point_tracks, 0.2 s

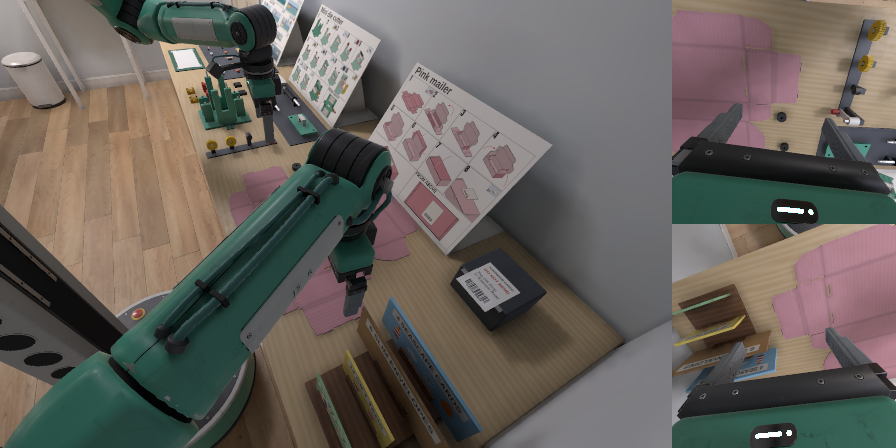R 1 81 488, -6 67 74, -34 -71 62, 110. L -176 -245 763, -6 67 74, -34 -71 62, 110. Base. Camera 569, 5 -68 -74
0: (341.7, 223.2, 0.399)
1: (351.0, 310.9, 0.448)
2: (322.9, 243.3, 0.528)
10: (257.6, 73.4, 0.675)
11: (258.7, 110.7, 0.804)
12: (269.1, 137.7, 0.723)
base: (0.000, 0.000, 0.000)

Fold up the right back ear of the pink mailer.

0: (337.8, 217.6, 0.401)
1: (348.0, 305.8, 0.449)
2: (320.3, 239.6, 0.530)
10: (255.8, 72.2, 0.679)
11: (257.4, 109.7, 0.808)
12: (267.5, 136.2, 0.727)
base: (-0.015, 0.042, -0.007)
